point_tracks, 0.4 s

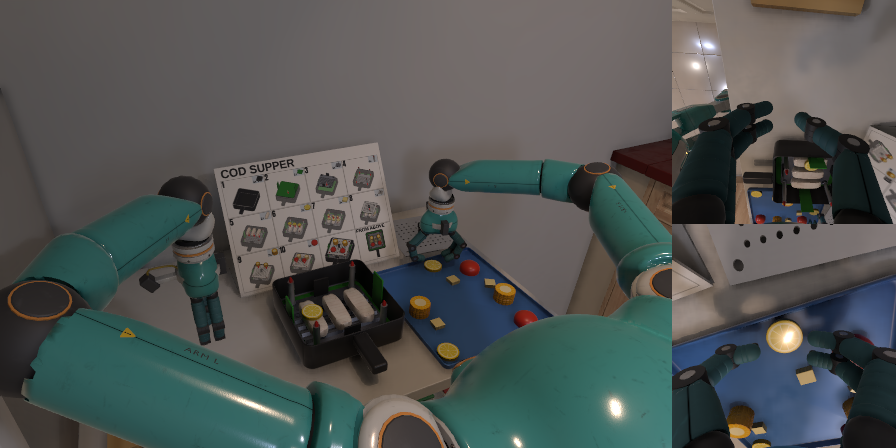R 244 90 1175, 0 86 52, 99 -8 14, 46, tips 0 -32 129, 12 31 130, -12 31 130. L -211 169 778, 0 86 52, -40 -47 78, 24, tips 0 20 145, 12 -20 147, -12 -20 146. Base. Camera 712, 0 -86 -52
0: (438.2, 217.7, 1.113)
1: (419.9, 260.4, 1.171)
2: (445.2, 258.0, 1.180)
3: (0.000, -0.032, 0.129)
4: (0.012, 0.031, 0.130)
5: (-0.012, 0.031, 0.130)
10: (196.5, 266.5, 0.715)
11: (205.2, 316.8, 0.795)
12: (210.1, 333.8, 0.761)
13: (0.000, 0.020, 0.145)
14: (0.012, -0.020, 0.147)
15: (-0.012, -0.020, 0.146)
base: (0.000, 0.000, 0.000)

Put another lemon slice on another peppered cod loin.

0: (436.5, 226.2, 1.128)
1: (418.3, 268.2, 1.184)
2: (444.0, 265.6, 1.194)
3: (0.000, -0.033, 0.129)
4: (0.012, 0.032, 0.130)
5: (-0.012, 0.032, 0.130)
10: (196.5, 266.5, 0.716)
11: (205.3, 316.8, 0.795)
12: (210.2, 333.8, 0.761)
13: (0.000, 0.021, 0.145)
15: (-0.012, -0.019, 0.146)
